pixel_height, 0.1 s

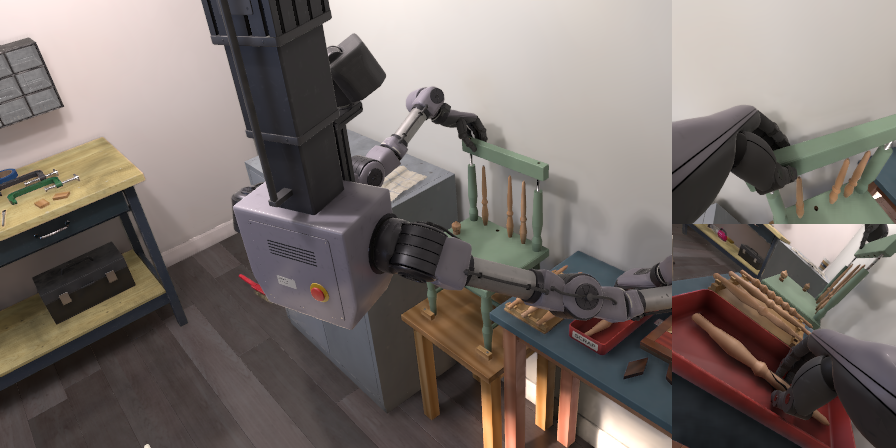R 568 1098 1140, -3 100 4, -56 -5 82, 18, tips 15 31 124, 22 64 125, 5 63 125, -12 60 122, -30 58 110. L 298 827 1630, 32 86 -38, -82 5 -58, 19, tips 15 -31 124, 22 -65 126, 5 -65 126, -12 -65 121, -32 -66 109. Base. Camera 1110, -9 53 84, 99 16 0

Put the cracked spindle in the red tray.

R627308012500500500509t500495500i500503500m500503500r499507499l499506500 L477144284500500500485t504466485i498521492m500510496r500504499l500500500 B500500500
